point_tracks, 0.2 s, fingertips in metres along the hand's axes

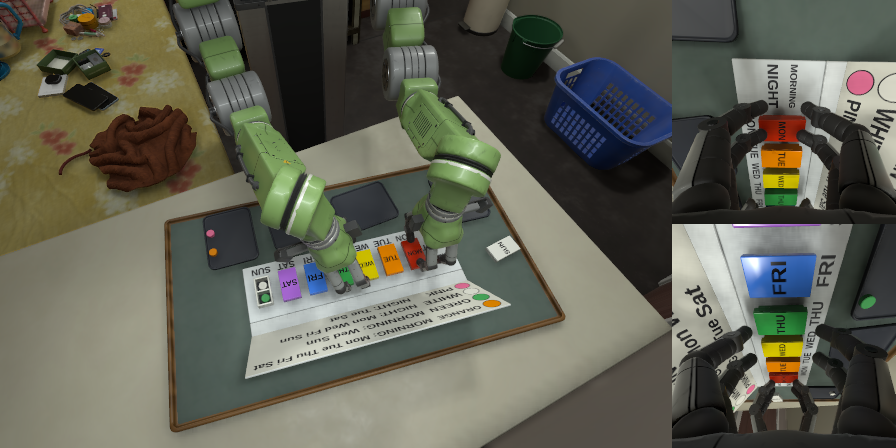R 24 72 657, 31 40 87, -26 -84 48, 70, tips 19 -43 146, 18 43 147, -18 43 146, -18 -42 146. L 174 48 685, 2 49 87, 25 84 -48, 36, tips 18 26 147, 18 -26 147, -18 -28 145, -18 24 145. Base. Camera 666, 0 -49 -87
0: (326.9, 238.3, 0.553)
1: (354.7, 283.4, 0.636)
2: (341.4, 240.4, 0.678)
3 thumb: (0.019, -0.043, 0.146)
4 index: (0.018, 0.043, 0.147)
5 middle: (-0.018, 0.043, 0.146)
6 ring: (-0.018, -0.042, 0.146)
10: (438.5, 216.1, 0.580)
11: (429.7, 260.1, 0.671)
12: (418.9, 235.1, 0.698)
13 thumb: (0.018, 0.026, 0.147)
14 index: (0.018, -0.026, 0.147)
15 middle: (-0.018, -0.028, 0.145)
16 ring: (-0.018, 0.024, 0.145)
base: (0.000, 0.000, 0.000)

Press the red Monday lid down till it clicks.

0: (327.5, 240.2, 0.553)
1: (355.1, 284.7, 0.636)
2: (341.8, 241.9, 0.678)
10: (435.5, 218.6, 0.587)
11: (428.2, 260.6, 0.680)
12: (417.8, 235.8, 0.706)
15 middle: (-0.018, -0.025, 0.149)
16 ring: (-0.018, 0.030, 0.149)
